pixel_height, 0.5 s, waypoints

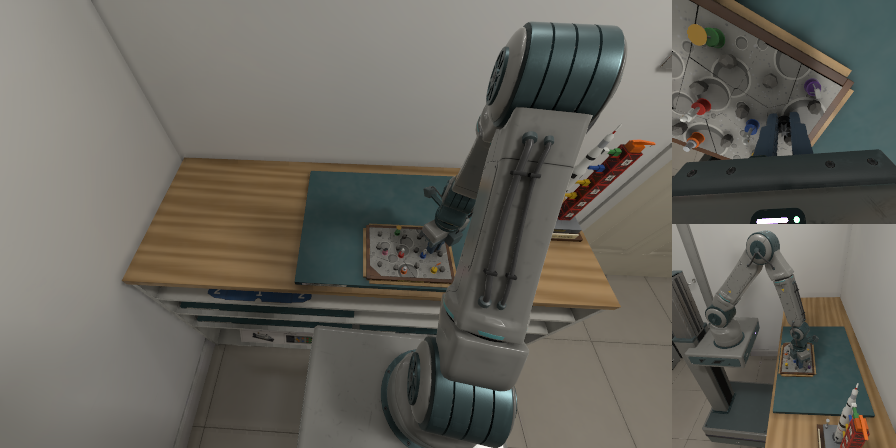R 273 711 421, 0 100 0, 87 0 48, 14. Base. Camera 756, 0 82 58, 100 0 0

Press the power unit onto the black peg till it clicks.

R433245050500500500486
